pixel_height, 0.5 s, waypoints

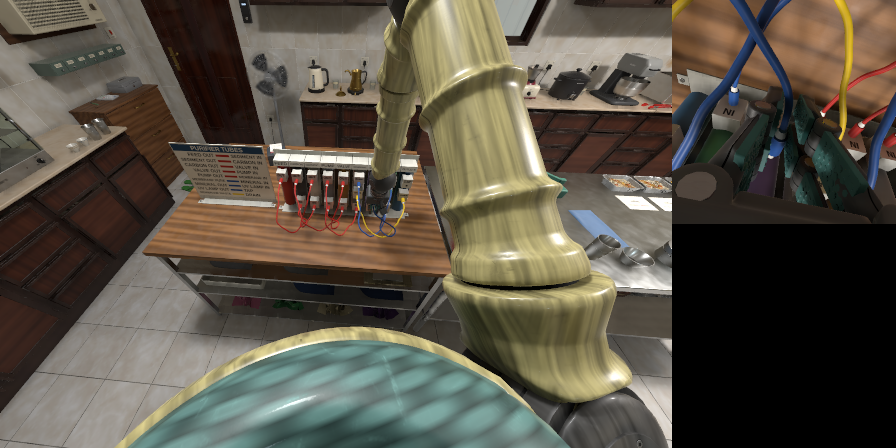R 158 658 687, 3 93 38, -100 0 8, 13. Base. Head -17 48. Camera 827, 0 74 67, 100 0 0

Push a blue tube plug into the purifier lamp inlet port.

R370219079500500500487 B500500500
